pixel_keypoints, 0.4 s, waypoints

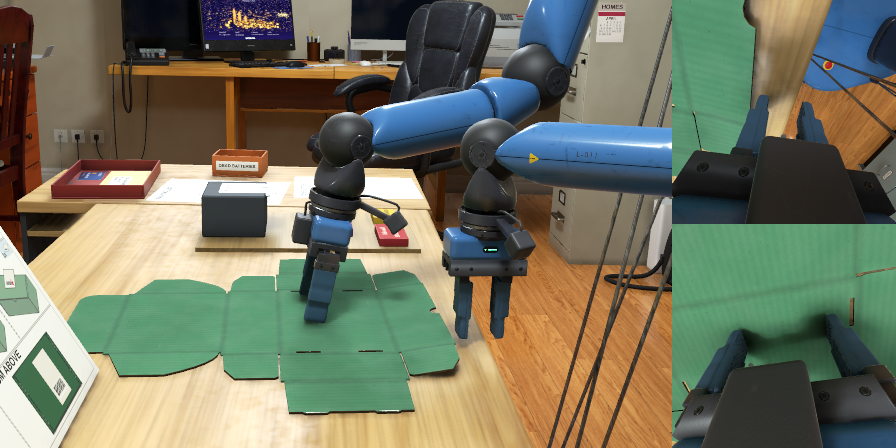R -31 103 1171, -21 95 24, -10 -26 96, 90. L 180 128 1072, -2 97 26, 100 0 9, 34. Base. Camera 421, 2 -97 -26

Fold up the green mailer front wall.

R496502505483647504477603507 L644525502658661502616662502 B500500500
